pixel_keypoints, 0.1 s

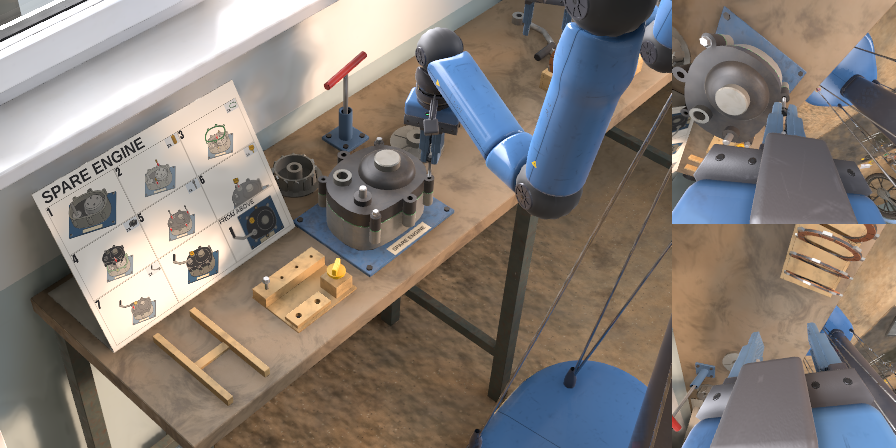R 420 -389 2147, 0 72 70, 97 17 -18, 64. L 170 -126 1918, 0 71 70, 94 23 -24, 9. Base. Camera 1402, 0 -72 -70

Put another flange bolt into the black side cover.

R715137500 L598327506598406506588402505 B500500500
